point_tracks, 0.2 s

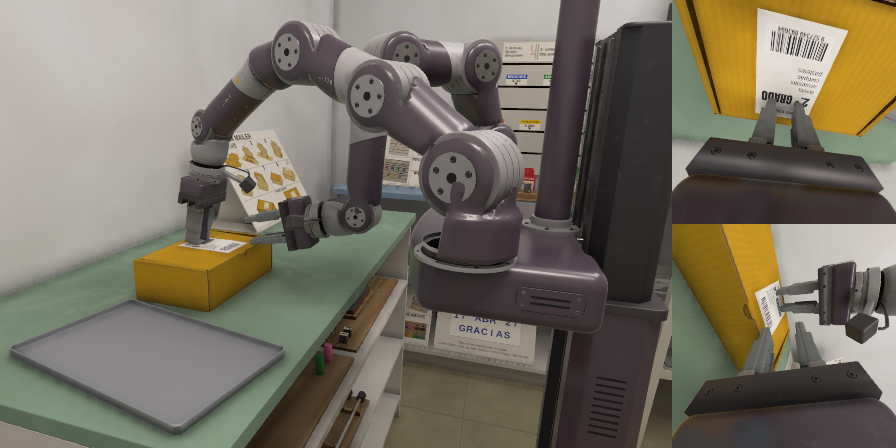R -160 10 957, -92 13 36, -20 -97 -16, 33. L -283 23 986, -21 93 31, -33 23 -92, 24. Base. Camera 1161, 2 -97 -24
0: (309.1, 220.4, 0.913)
1: (257.5, 241.0, 0.961)
2: (251.5, 215.3, 0.953)
10: (204.4, 178.4, 0.949)
11: (190.3, 237.2, 0.966)
12: (203.0, 231.8, 1.006)
base: (0.000, 0.000, 0.000)

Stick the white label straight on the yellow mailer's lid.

0: (321.7, 207.0, 0.959)
1: (272.6, 228.8, 1.008)
2: (266.4, 204.3, 1.000)
10: (212.2, 173.7, 0.940)
11: (197.8, 233.1, 0.957)
12: (210.4, 227.8, 0.998)
